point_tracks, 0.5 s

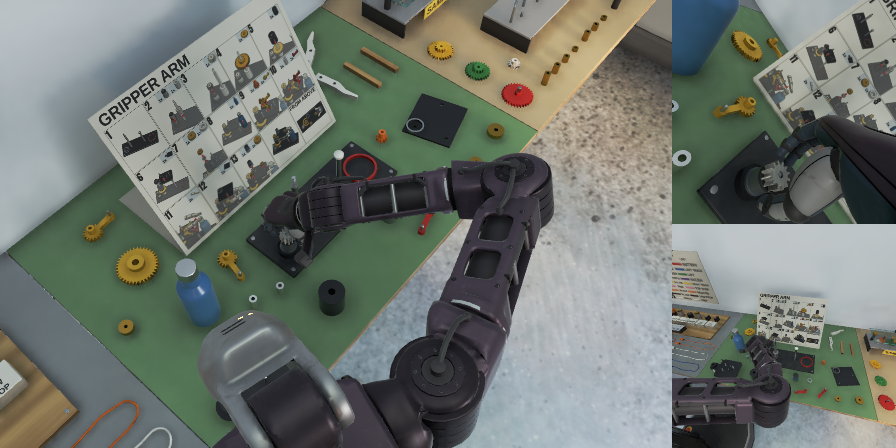R -84 18 1115, 7 42 90, -86 -43 27, 38, tips 13 14 105, 20 65 105, 5 65 105, -9 34 56, -18 34 49. Base. Camera 1022, 0 -53 -85
0: (276.0, 202.5, 1.007)
1: (300.9, 240.8, 1.107)
2: (272.7, 226.3, 1.123)
3: (0.013, 0.014, 0.105)
4: (0.020, 0.065, 0.105)
5: (0.005, 0.065, 0.105)
6: (-0.009, 0.034, 0.056)
7: (-0.018, 0.034, 0.049)
base: (0.000, 0.000, 0.000)

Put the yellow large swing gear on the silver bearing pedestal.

0: (247.0, 186.6, 0.973)
1: (271.8, 234.9, 1.067)
2: (246.0, 213.9, 1.089)
3: (0.013, 0.012, 0.105)
4: (0.020, 0.067, 0.105)
5: (0.005, 0.066, 0.105)
6: (-0.009, 0.034, 0.055)
